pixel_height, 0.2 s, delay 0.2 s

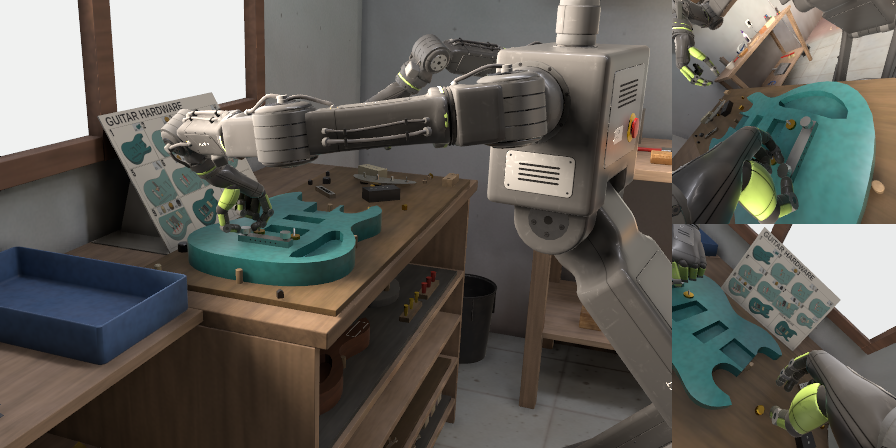R 97 311 1633, 0 100 -1, -96 0 29, 27, tips 15 26 124, 24 68 125, 6 68 125, -10 40 66, -21 39 60. L -163 428 1337, 0 100 -1, -84 0 -54, 11, tips 18 -29 106, 17 -64 108, 6 -45 62, -10 -43 56, -22 -42 51. Base. Camera 496, 0 29 96, 100 -1 0

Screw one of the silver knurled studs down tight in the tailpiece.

R377142185500500500501t500500500i500500500m500500500r500500499l500500500 L243232070501403500501t500501500i499499500m500501506r500502506l500501503 B500500500
